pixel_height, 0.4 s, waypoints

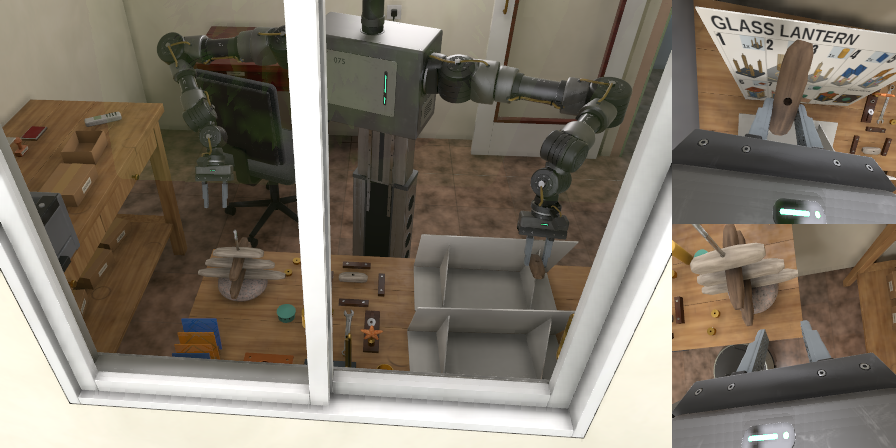R -390 1128 1466, 0 84 -55, -100 0 0, 46. L 487 1013 1073, -6 95 -32, -98 -1 18, 31. Base. Camera 1323, -1 64 77, 100 1 0

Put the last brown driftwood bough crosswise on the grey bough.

R215203195 L479261314478508505469 B500500499
